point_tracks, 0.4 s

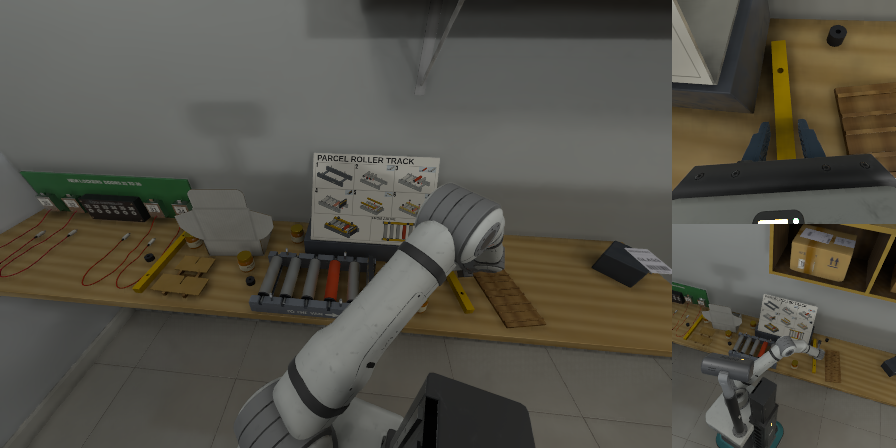R 392 145 884, -4 26 96, 100 -5 6, 37. Base. Head -70 39. Camera 698, 0 -78 -63
0: (466.3, 260.6, 0.768)
1: (439.5, 265.1, 0.882)
2: (455.5, 264.1, 0.885)
base: (0.000, 0.000, 0.000)
head: (-1.226, 0.676)

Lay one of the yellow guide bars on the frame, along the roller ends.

0: (464.0, 261.1, 0.781)
1: (438.0, 265.4, 0.895)
2: (453.7, 264.5, 0.898)
head: (-1.224, 0.677)
